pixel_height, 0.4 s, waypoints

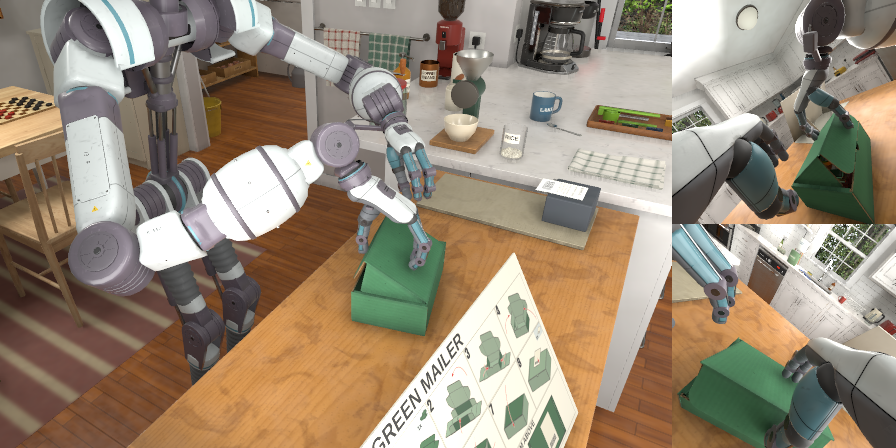R 96 599 870, -4 100 1, 94 4 -34, 86, tips 21 5 153, 30 111 155, 6 114 155. L 166 558 1044, 20 87 -44, -30 49 82, 50, tips 21 -23 153, 30 -93 155, 6 -93 155. Base. Camera 725, -1 52 85, 100 2 0

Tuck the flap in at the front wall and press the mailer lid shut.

R388255113496500488505t500496500i500502500m500500500 L407200162507509507501t500500500i499500500 B500500500
